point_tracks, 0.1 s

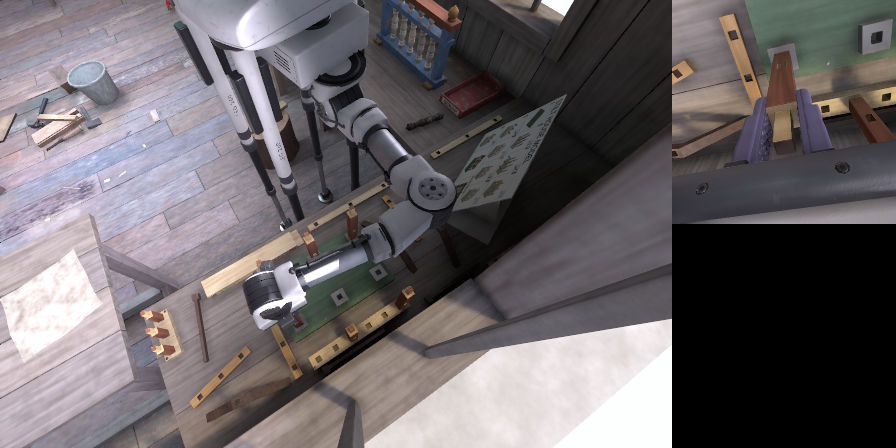R -117 222 758, 6 43 90, 85 -50 18, 23. Base. Camera 956, -6 -43 -90
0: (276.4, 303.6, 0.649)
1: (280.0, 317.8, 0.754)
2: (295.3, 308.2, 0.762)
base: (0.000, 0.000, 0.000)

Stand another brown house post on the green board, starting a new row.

0: (276.5, 303.7, 0.651)
1: (276.7, 320.0, 0.753)
2: (298.7, 306.2, 0.765)
